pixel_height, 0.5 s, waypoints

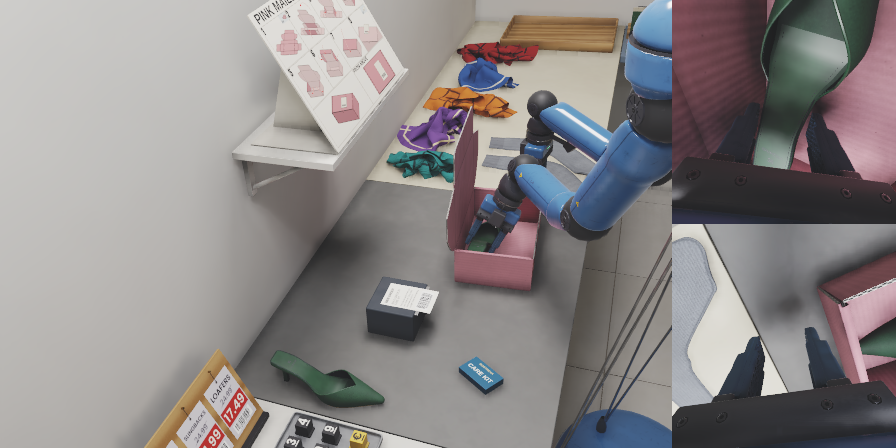R 457 982 1601, 0 100 0, -53 0 -85, 45. L 273 1034 1400, -45 89 -7, 84 40 -38, 52. Base. Camera 1076, -5 56 83, 100 9 0

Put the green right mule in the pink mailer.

R535180094500500500500 L484232079500500501500 B500501500
